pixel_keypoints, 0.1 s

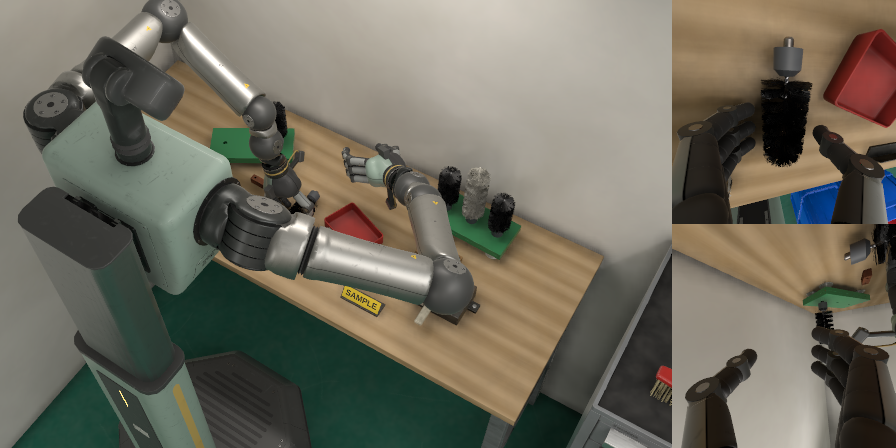R 69 -165 2001, -41 -39 83, -89 37 -26, 63, tips 0 -41 145, 23 40 146, 0 40 147, -23 40 146. L -100 -26 2062, 24 67 71, 79 28 -54, 67, tips 0 43 145, 23 -41 146, 0 -41 147, -23 -42 146. Base. Camera 1696, -3 -58 -81

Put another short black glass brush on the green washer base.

R551421500544385500511405500t500499500i500500500m500501500r500500500 L444433502472492502445477502t500499500i500500500m500500500r500500500 B500500500
